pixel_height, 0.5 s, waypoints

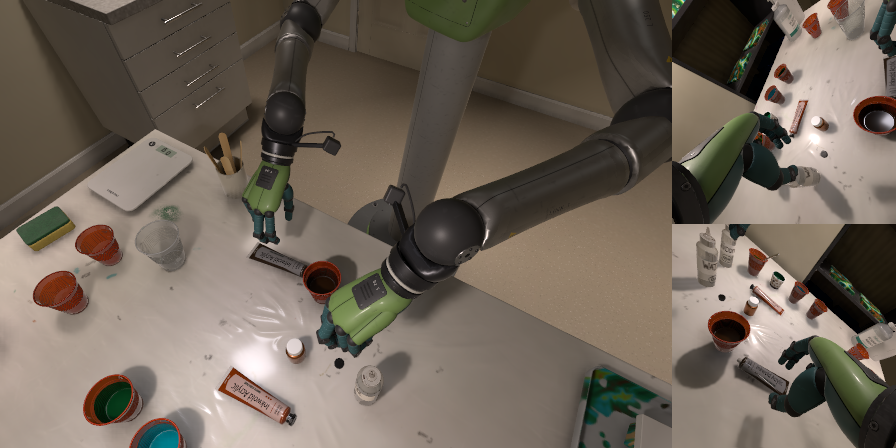R -111 594 430, 6 100 -3, -45 0 -89, 46, tips 15 17 124, 24 78 125, 6 78 125, -10 40 66, -21 39 59. L 29 523 189, 5 99 -12, 95 -1 30, 34, tips 15 -22 125, 24 -71 125, 6 -71 125, -10 -40 66, -22 -39 60. Camera 699, 0 81 59, 100 0 0

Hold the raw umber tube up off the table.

R281251064499500500499t500500500i500500499m500500500r500500500l500500500 L356331176501501500501t500500500i500501500m500500500r500500500l500500500
